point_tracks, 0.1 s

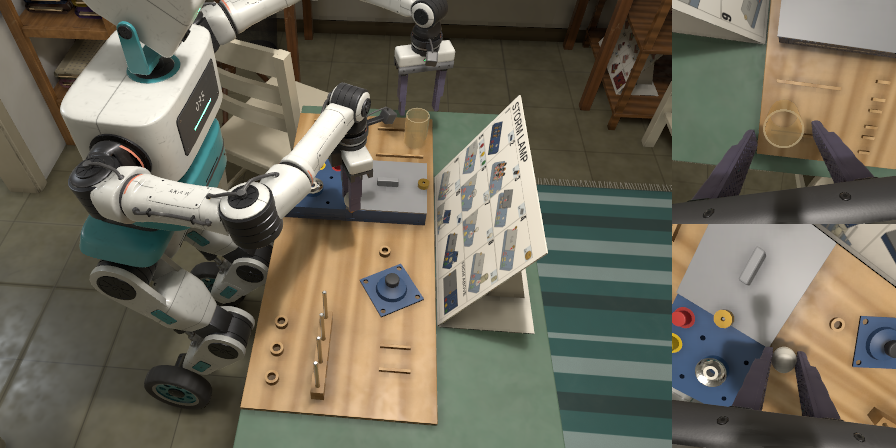R 33 -55 1267, 3 64 76, 32 72 -62, 31. L 204 -289 1445, 2 64 77, -98 15 -10, 75. Base. Camera 1049, -2 -64 -77
0: (349.7, 157.0, 1.175)
1: (346.5, 189.5, 1.283)
2: (354.5, 205.9, 1.251)
10: (422.3, 64.3, 1.353)
11: (399.0, 108.2, 1.441)
12: (436.2, 103.3, 1.450)
base: (0.000, 0.000, 0.000)

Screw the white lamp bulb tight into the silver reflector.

0: (328.4, 141.2, 1.199)
1: (323.6, 175.8, 1.304)
2: (336.8, 188.0, 1.279)
10: (422.3, 64.3, 1.353)
11: (399.0, 108.2, 1.441)
12: (436.3, 103.2, 1.450)
